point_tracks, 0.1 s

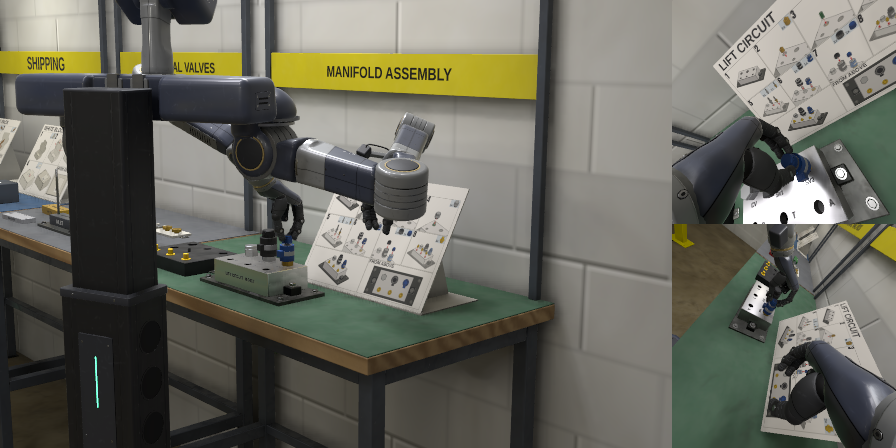R 92 4 2027, 0 98 18, -45 -16 88, 43, tips 15 18 124, 24 75 125, 6 76 125, -10 40 66, -22 39 59. L -115 25 2232, -1 98 18, -68 13 -72, 16, tips 15 -31 124, 24 -62 125, 6 -63 124, -10 -43 56, -22 -42 51. Base. Camera 571, 0 -98 -18
0: (378.8, 169.1, 2.006)
1: (385.4, 227.2, 1.999)
2: (371.1, 222.5, 2.054)
3: (0.015, 0.018, 0.124)
4: (0.024, 0.075, 0.125)
5: (0.006, 0.076, 0.125)
6: (-0.010, 0.040, 0.066)
7: (-0.022, 0.039, 0.059)
10: (285.9, 183.3, 2.210)
11: (280.6, 234.8, 2.219)
12: (291.6, 232.8, 2.245)
13: (0.015, -0.031, 0.124)
14: (0.024, -0.062, 0.125)
15: (0.006, -0.063, 0.124)
16: (-0.010, -0.043, 0.056)
17: (-0.022, -0.042, 0.051)
base: (0.000, 0.000, 0.000)

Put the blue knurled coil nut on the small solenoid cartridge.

0: (378.9, 169.1, 2.006)
1: (385.4, 227.2, 1.999)
2: (371.1, 222.5, 2.054)
7: (-0.021, 0.039, 0.058)
10: (285.1, 184.5, 2.210)
11: (281.4, 235.3, 2.226)
12: (289.5, 234.6, 2.235)
13: (0.015, -0.044, 0.120)
14: (0.023, -0.057, 0.123)
15: (0.006, -0.058, 0.122)
17: (-0.021, -0.042, 0.051)
